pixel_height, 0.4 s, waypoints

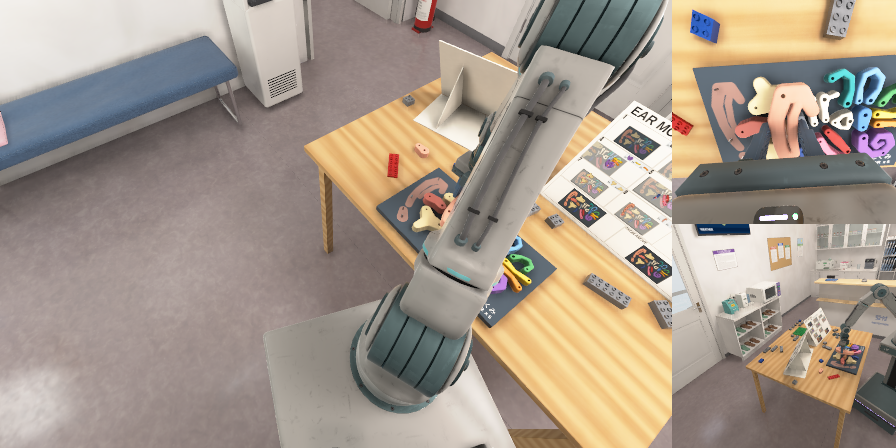R 335 690 507, 0 100 -1, 61 -1 -79, 39. Base. Head -16 58. Camera 788, 0 85 53, 100 0 0

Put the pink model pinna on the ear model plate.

R436175091500501500489
